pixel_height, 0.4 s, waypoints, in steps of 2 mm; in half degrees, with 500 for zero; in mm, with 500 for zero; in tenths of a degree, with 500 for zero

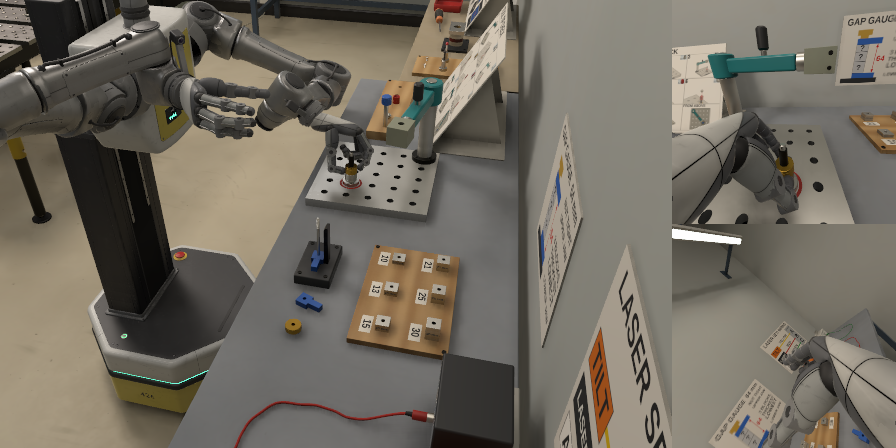R -133 433 918, 99 3 -11, -11 -8 -99, 104, tips 9 -10 133, 25 112 135, 7 113 135, -11 113 131. L 39 718 1165, 21 83 -52, -98 15 -15, 14, tips 16 -28 123, 18 -69 124, 7 -47 80, -11 -43 71. Base. Camera 1621, 0 60 80, 100 0 0

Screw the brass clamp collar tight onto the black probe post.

R254101594500500500500 L352170451500500500486t503471489i505526486m500500496r500500497 B500500500
